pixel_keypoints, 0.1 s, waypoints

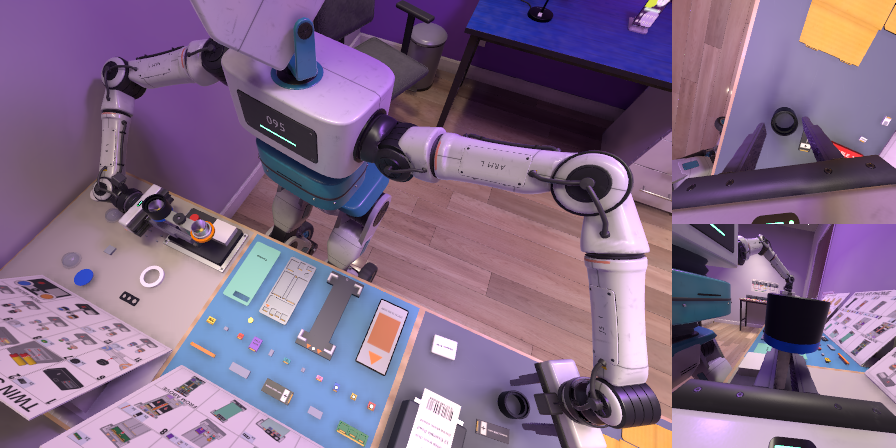R -359 25 830, 89 43 -14, -44 78 -45, 20. L 387 370 680, -2 49 87, 6 87 -49, 68. Base. Camera 826, 2 -49 -87

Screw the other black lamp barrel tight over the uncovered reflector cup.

R320484506362507504354523508 L719765504692804503678732503 B500500500
